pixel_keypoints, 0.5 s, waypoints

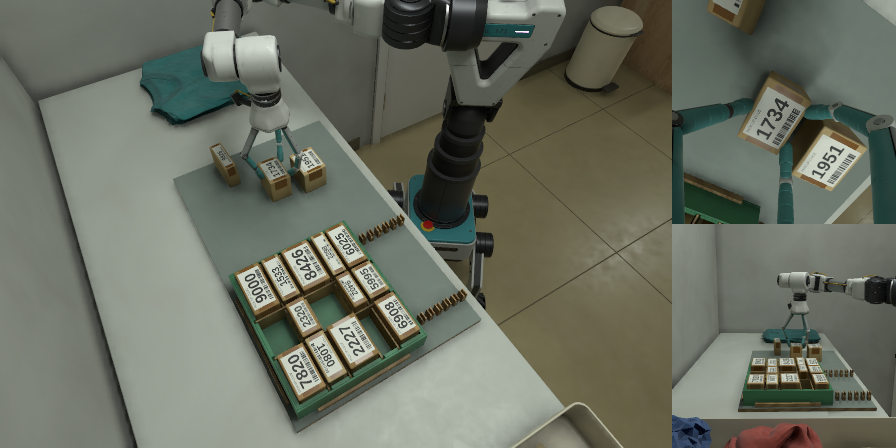R -135 -133 1065, 1 57 82, 86 -42 28, 54, tips 0 -42 200, 24 16 200, -24 16 200. Base. Camera 875, -1 -57 -82

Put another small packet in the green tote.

R432332458428401464451386461t500526495i487481495m514481494 B500500500
